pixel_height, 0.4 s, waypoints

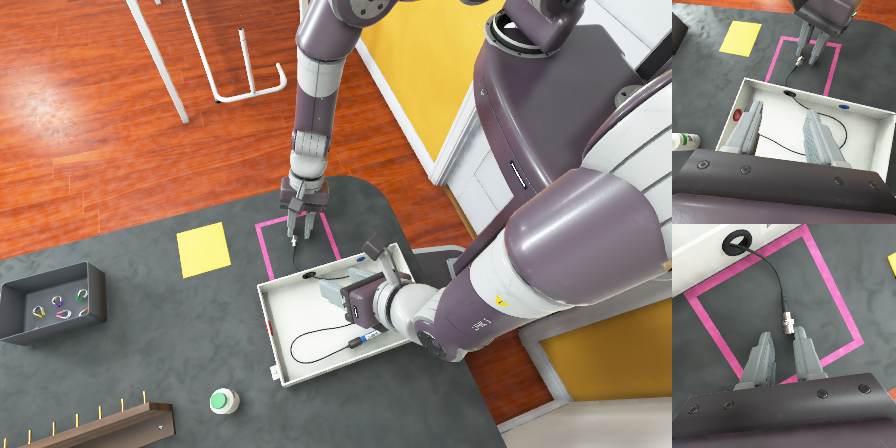R -52 703 362, -13 92 -37, -99 -14 1, 26. L 33 565 193, -51 73 46, 84 29 46, 50. Camera 722, 4 88 47, 100 -4 0

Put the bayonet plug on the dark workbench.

R298225027500500501506 L340282157
